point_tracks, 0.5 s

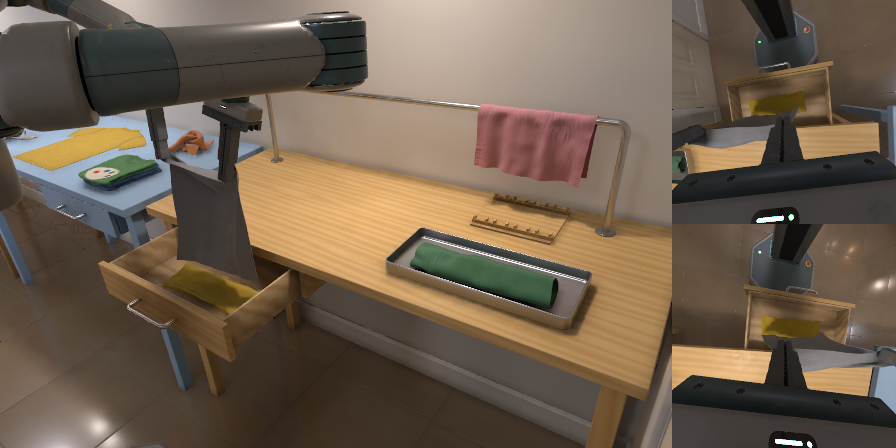R -239 -105 1069, -19 89 42, -78 -40 48, 2. L -414 -167 1178, 10 97 22, -79 -6 61, 2. Base. Camera 1419, -8 -87 -48
0: (230.1, 120.2, 1.018)
1: (228.1, 176.1, 1.064)
2: (221.3, 172.5, 1.074)
10: (152.0, 101.3, 1.151)
11: (158.6, 153.0, 1.185)
12: (163.9, 152.8, 1.171)
base: (0.000, 0.000, 0.000)

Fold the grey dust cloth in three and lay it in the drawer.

0: (233.8, 125.3, 1.032)
1: (231.9, 180.3, 1.077)
2: (224.7, 176.6, 1.088)
10: (162.3, 104.2, 1.177)
11: (168.2, 154.8, 1.211)
12: (173.9, 154.5, 1.196)
